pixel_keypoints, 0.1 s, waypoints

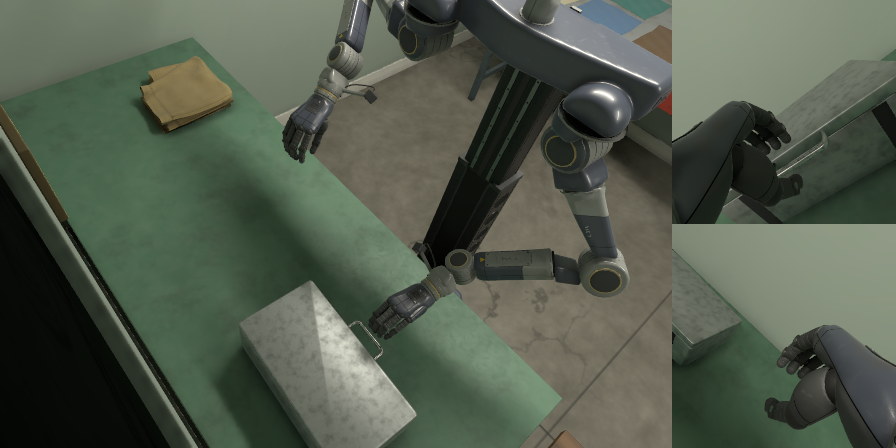R -72 -175 1198, -22 74 63, -53 46 -72, 39, tips 15 20 124, 21 74 125, 4 74 126, -13 74 122, -27 77 109. L 110 242 1183, -53 71 47, 65 -2 76, 40, tips 15 -19 124, 21 -75 126, 4 -75 125, -13 -75 122, -27 -77 109. Base. Camera 2041, 10 -59 -80

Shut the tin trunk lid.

R480329500476388498463398503t500501500i500500500m500499500r500498500l500500500 L576599489556641495537648491t500507500i500494500m500494500r500494500l500495500 B500501500
